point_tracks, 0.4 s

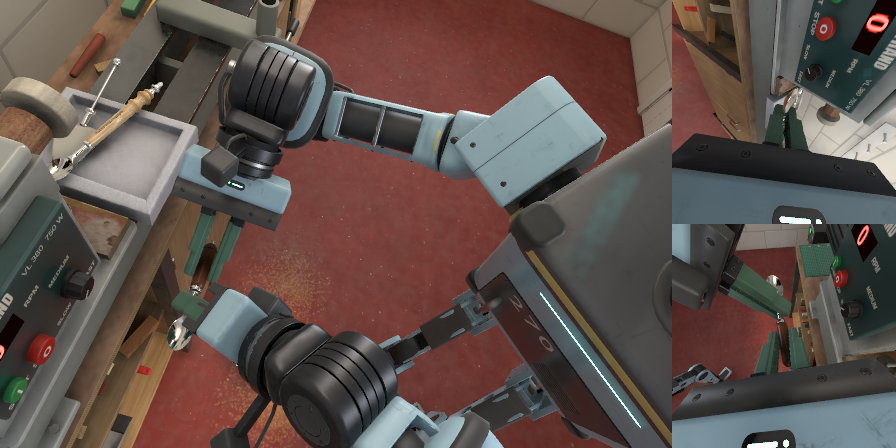R -146 47 504, -40 88 25, -91 -34 -25, 15. L -155 87 482, -76 -20 62, -40 -61 -69, 5. Camera 798, 22 -45 -87
0: (240.8, 166.3, 0.473)
1: (218.6, 269.8, 0.508)
2: (187.7, 259.9, 0.499)
10: (263.6, 347.2, 0.408)
11: (181.2, 299.4, 0.473)
12: (195.9, 310.9, 0.491)

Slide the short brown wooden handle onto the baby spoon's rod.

0: (243.3, 160.9, 0.480)
1: (215.0, 262.1, 0.512)
2: (197.5, 256.4, 0.507)
10: (265.1, 340.5, 0.413)
11: (185.9, 293.9, 0.481)
12: (197.4, 303.2, 0.494)
